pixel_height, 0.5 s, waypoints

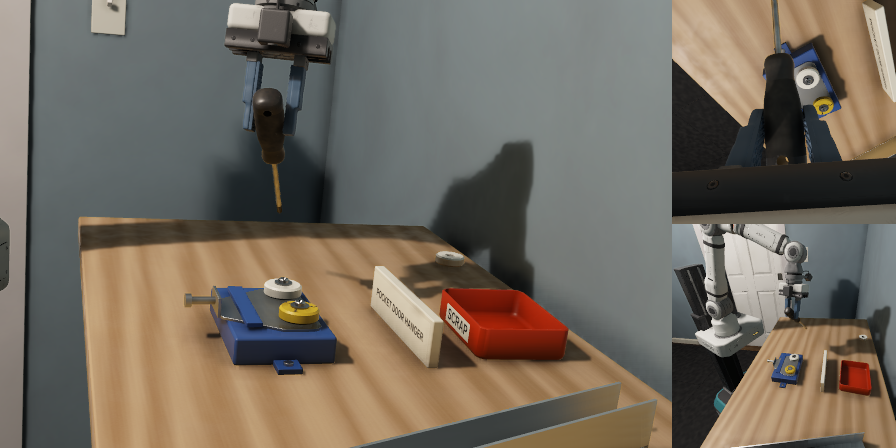R -58 139 995, -3 97 -25, 99 -1 -15, 33. Base. Camera 344, 2 24 97, 100 -10 0

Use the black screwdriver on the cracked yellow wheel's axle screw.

R298101242433494508467 B500500500
